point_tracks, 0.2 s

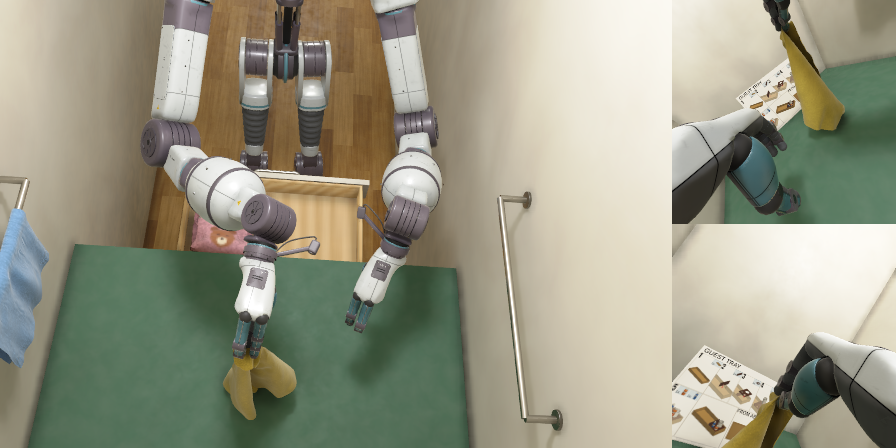R -164 238 1207, -20 90 38, -8 37 -92, 0, tips 16 45 154, 30 58 153, 6 66 156. L 58 193 1484, -18 59 79, 33 -72 61, 70, tips 21 -13 153, 30 -103 155, 6 -103 155. Base. Camera 2385, 11 -45 -88
0: (259.2, 293.5, 1.161)
1: (250.6, 344.5, 1.216)
2: (248.4, 350.3, 1.197)
3: (0.016, 0.045, 0.154)
4: (0.030, 0.058, 0.153)
5: (0.006, 0.066, 0.156)
10: (370.6, 278.2, 1.389)
11: (365.2, 290.0, 1.511)
12: (353.5, 320.4, 1.456)
13: (0.021, -0.013, 0.153)
14: (0.030, -0.103, 0.155)
15: (0.006, -0.103, 0.155)
base: (0.000, 0.000, 0.000)

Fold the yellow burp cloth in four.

0: (257.6, 288.1, 1.180)
1: (249.3, 337.6, 1.238)
2: (247.2, 343.4, 1.220)
3: (0.024, 0.075, 0.142)
4: (0.028, 0.044, 0.147)
5: (0.007, 0.055, 0.150)
10: (370.5, 278.2, 1.390)
11: (365.2, 289.9, 1.512)
12: (353.4, 320.4, 1.456)
13: (0.021, -0.012, 0.153)
